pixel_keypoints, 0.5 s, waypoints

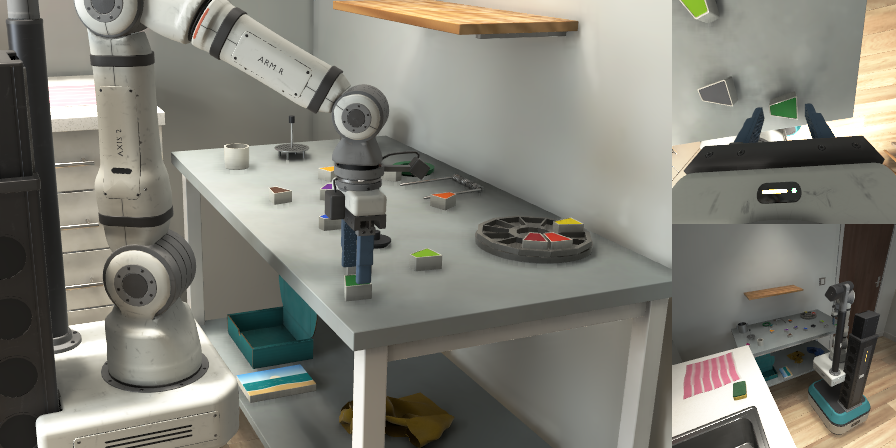R 29 61 1296, -2 95 30, 28 30 -91, 59. Base. Camera 498, 1 -95 -31

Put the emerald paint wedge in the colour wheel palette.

R519461505512570497523591512 B500500500
